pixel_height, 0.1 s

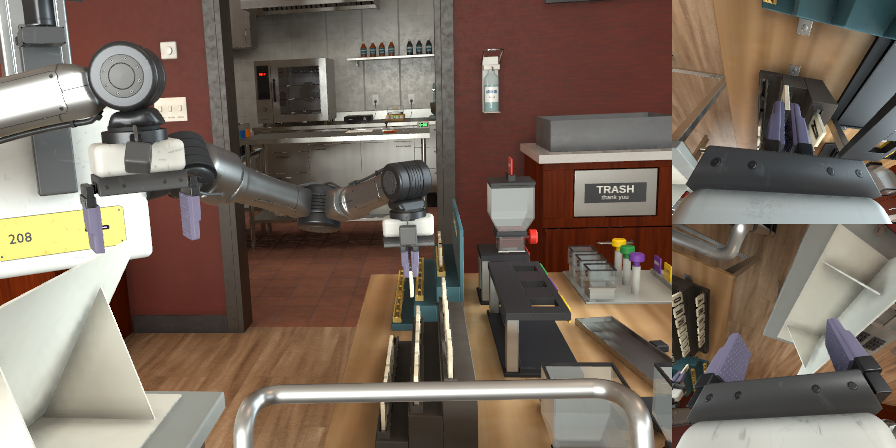R -223 151 760, 0 100 0, -89 0 -46, 94. L 128 350 1289, 3 100 -1, 99 -3 -13, 5. Base. Camera 508, -1 19 98, 100 5 0

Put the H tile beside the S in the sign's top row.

R144232357 L417257167499500496495 B500500500
